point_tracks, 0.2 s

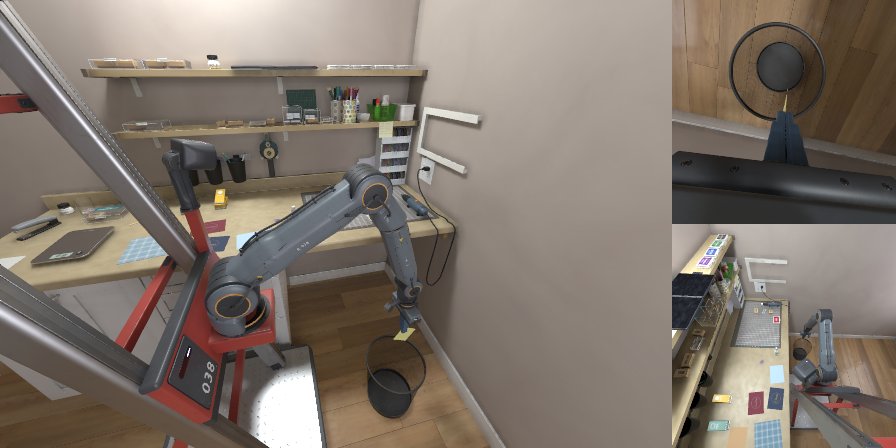R 280 435 987, 9 84 54, -32 -49 81, 0. Camera 1351, -1 -86 -51
0: (404.4, 309.4, 0.922)
1: (403.8, 330.0, 0.978)
2: (401.2, 325.9, 0.995)

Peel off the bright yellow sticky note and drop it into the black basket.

0: (405.2, 316.0, 0.936)
1: (402.7, 336.9, 0.990)
2: (400.2, 332.7, 1.006)
